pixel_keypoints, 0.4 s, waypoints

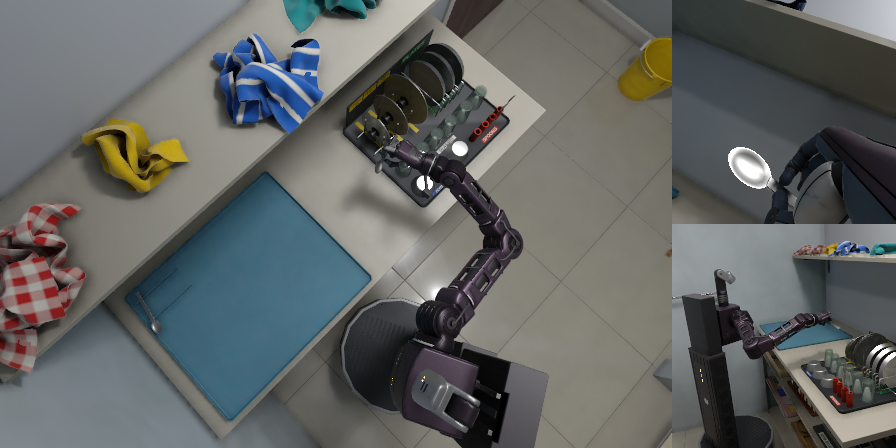R 136 -192 1140, -73 -2 68, -52 -63 -58, 1, tips 15 28 90, 15 48 92, 6 36 55, -8 33 50, -17 32 45. Base. Camera 1290, 0 -21 -98

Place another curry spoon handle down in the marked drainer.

R626385533585378505586372509t501503498i500498499m500500500r500500500l500500500 B500500500
